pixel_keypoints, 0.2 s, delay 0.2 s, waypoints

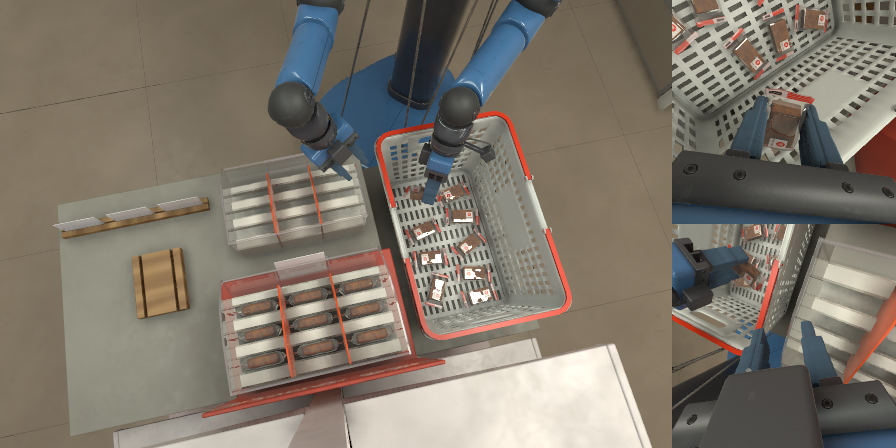R 35 -119 943, 48 34 81, -71 70 13, 36. L 216 -71 1057, -10 70 70, -36 63 -69, 35. Base. Camera 1210, 0 -27 -96

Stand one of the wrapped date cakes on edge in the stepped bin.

R495386492536404493519437493 L608383487591460484597443481 B500500500
